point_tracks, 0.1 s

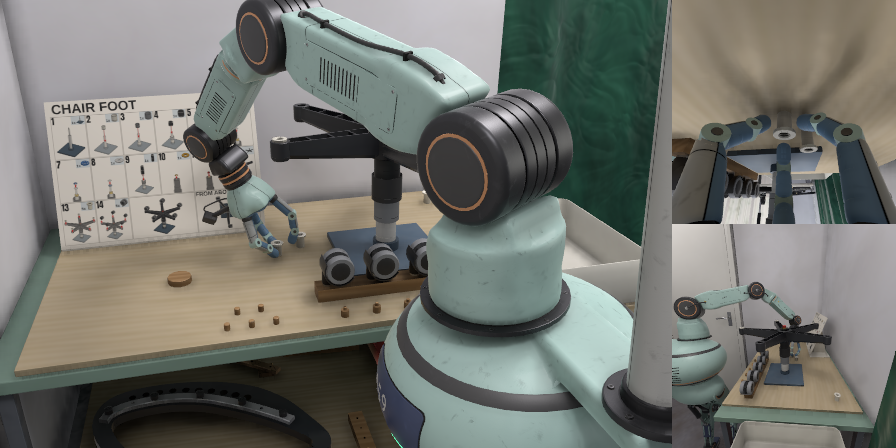R -114 38 1269, 47 79 39, 37 -58 73, 35, tips 0 -26 146, 22 12 147, -22 12 147. Base. Camera 581, -2 -92 -40
0: (246.5, 193.4, 1.222)
1: (271.9, 250.7, 1.249)
2: (283.9, 234.2, 1.289)
3: (0.000, -0.026, 0.146)
4: (0.022, 0.012, 0.147)
5: (-0.022, 0.012, 0.147)
base: (0.000, 0.000, 0.000)

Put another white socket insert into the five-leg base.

0: (246.6, 193.4, 1.222)
1: (272.9, 249.4, 1.252)
2: (283.0, 235.4, 1.286)
3: (0.000, -0.022, 0.145)
4: (0.015, 0.009, 0.145)
5: (-0.016, 0.009, 0.145)
